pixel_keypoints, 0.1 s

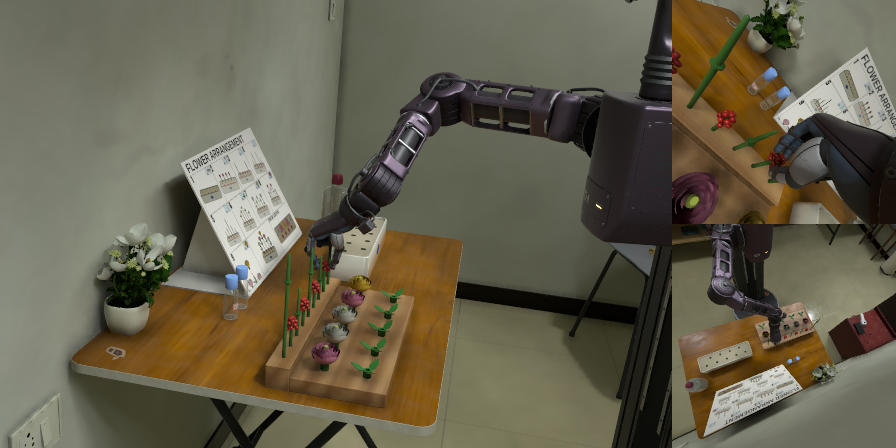R -22 76 1413, -3 87 49, -97 -13 19, 14, tips 12 26 105, 20 53 106, 5 52 105, -8 34 50, -18 33 45. Base. Camera 616, 7 -95 -31

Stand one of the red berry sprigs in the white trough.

R494454493497538494488536492t501508498i499496498m500497499r500501499l500501499 B500500500
